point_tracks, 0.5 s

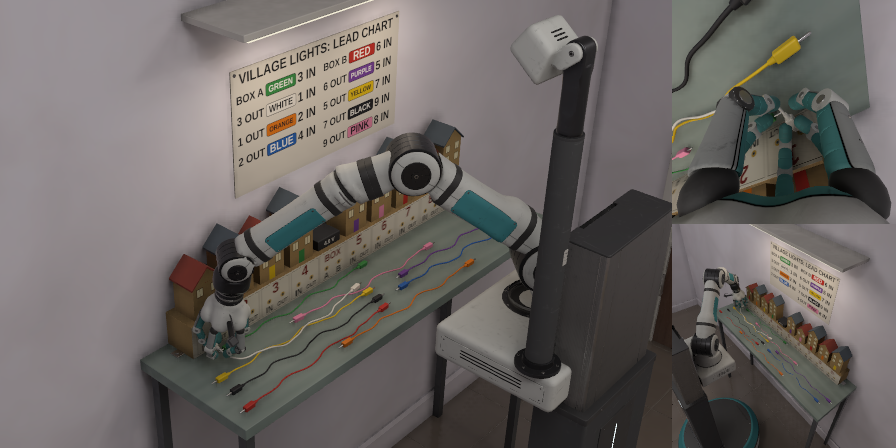R -251 264 2182, -19 76 62, -73 -53 43, 28, tips 0 -21 145, 22 -7 146, 11 20 146, -11 19 145, -21 -7 146. Base. Camera 2229, 1 -86 -50
0: (225.9, 305.8, 2.108)
1: (226.6, 351.9, 2.172)
2: (211.5, 338.9, 2.193)
3: (0.000, -0.021, 0.145)
4: (0.022, -0.007, 0.146)
5: (0.011, 0.020, 0.146)
6: (-0.011, 0.019, 0.145)
7: (-0.021, -0.007, 0.146)
base: (0.000, 0.000, 0.000)

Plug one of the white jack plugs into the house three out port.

0: (229.5, 303.8, 2.091)
1: (232.3, 352.3, 2.152)
2: (212.2, 334.9, 2.179)
3: (0.000, -0.034, 0.147)
4: (0.032, -0.010, 0.147)
5: (0.000, 0.037, 0.140)
6: (0.003, 0.035, 0.138)
7: (-0.031, -0.011, 0.147)
